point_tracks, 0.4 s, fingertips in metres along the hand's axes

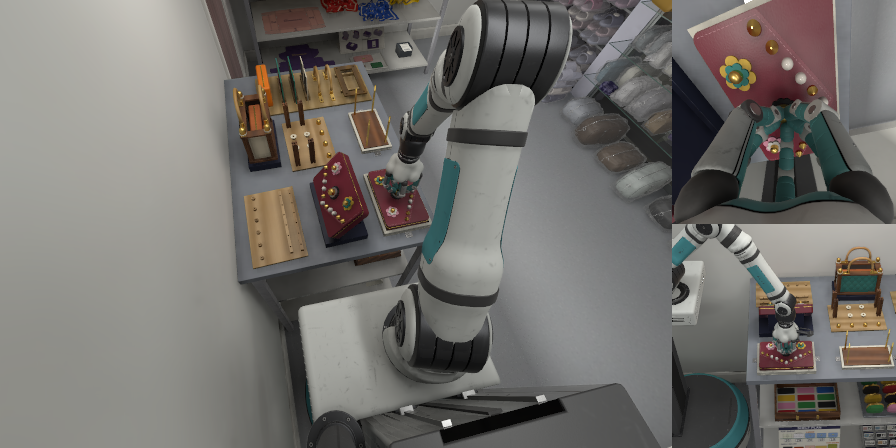R 197 -111 937, 0 50 87, 53 74 -42, 8, tips 0 -11 145, 11 -4 144, 8 8 145, -4 13 145, -12 -4 145. Base. Head -12 60. Camera 825, 0 -50 -87
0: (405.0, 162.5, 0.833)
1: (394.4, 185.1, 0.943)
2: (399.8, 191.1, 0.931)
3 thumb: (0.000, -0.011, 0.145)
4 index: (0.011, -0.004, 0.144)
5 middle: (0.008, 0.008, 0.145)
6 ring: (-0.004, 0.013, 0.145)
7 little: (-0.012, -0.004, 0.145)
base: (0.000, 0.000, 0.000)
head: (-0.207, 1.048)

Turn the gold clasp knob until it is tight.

0: (405.0, 161.6, 0.830)
1: (392.6, 183.8, 0.941)
2: (401.6, 191.1, 0.927)
3 thumb: (0.000, -0.019, 0.147)
4 index: (0.019, -0.006, 0.146)
5 middle: (0.012, 0.015, 0.147)
6 ring: (-0.010, 0.016, 0.146)
7 little: (-0.019, -0.006, 0.147)
